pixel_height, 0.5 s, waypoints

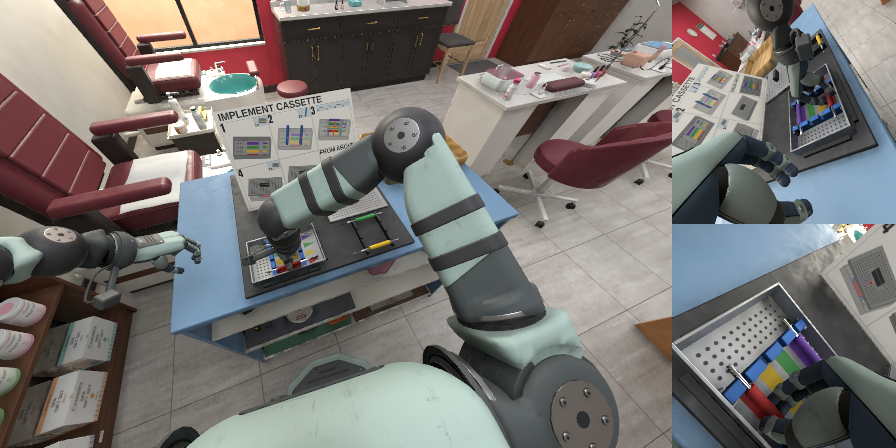R -128 562 275, 10 94 -33, -31 35 89, 8, tips 12 29 105, 20 49 106, 5 50 105, -8 35 50. L -328 452 221, 0 100 0, -64 0 -77, 22, tips 12 -22 105, 20 -57 105, 6 -57 106, -8 -34 55. Base. Camera 595, 0 81 59, 100 0 0

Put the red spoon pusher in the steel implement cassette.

R288263033500500500503t500498500i500501500m500502500r500500500 L186263143500500500501t500500500i500500500m500500500r500500499 B500500500
